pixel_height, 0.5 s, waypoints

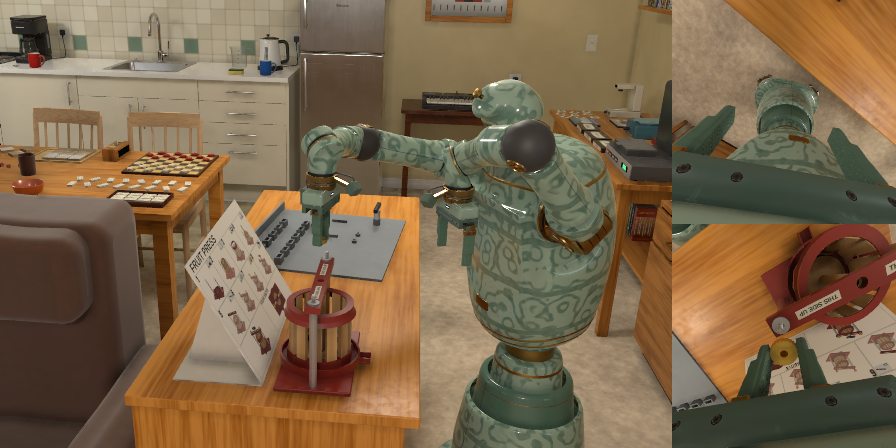R -24 582 1478, -1 100 0, -36 -1 -93, 29. L 276 605 1474, 0 100 0, -31 0 95, 110. Base. Camera 832, 1 35 94, 100 -2 0

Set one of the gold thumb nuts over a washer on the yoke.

R319239244500500500471 L453249226 B500500500
